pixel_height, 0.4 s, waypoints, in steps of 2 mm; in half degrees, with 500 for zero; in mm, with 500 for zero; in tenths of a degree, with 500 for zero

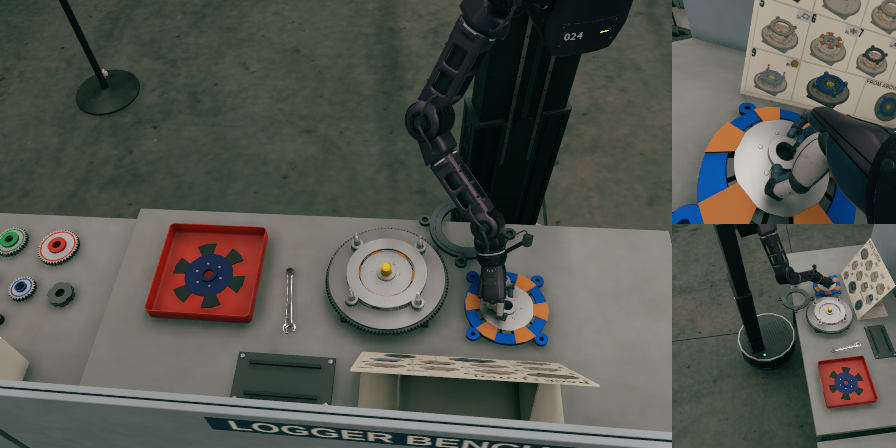R 293 1303 680, 41 90 -16, -36 0 -93, 26, tips 14 13 90, 13 66 91, 5 37 62, -8 34 55, -18 33 50. Base. Camera 2170, -6 81 58, 100 7 0

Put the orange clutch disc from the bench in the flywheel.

R508306433500500500482t502529490i505472486m500500496r500500497l500500498 B500500500
